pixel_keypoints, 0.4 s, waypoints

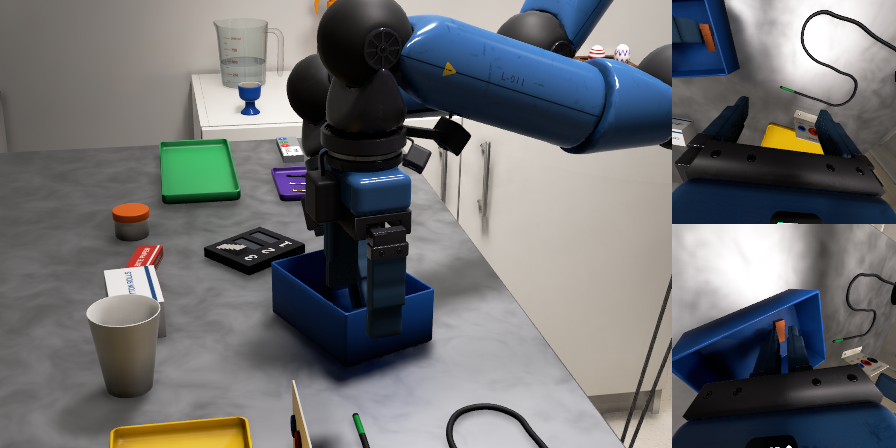R 34 74 1110, 22 97 -8, 40 -16 -90, 15. L 22 62 917, 0 93 37, 33 35 -88, 94. Camera 528, 0 -93 -37

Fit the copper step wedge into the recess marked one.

R535448445523597498546624488 L526409500
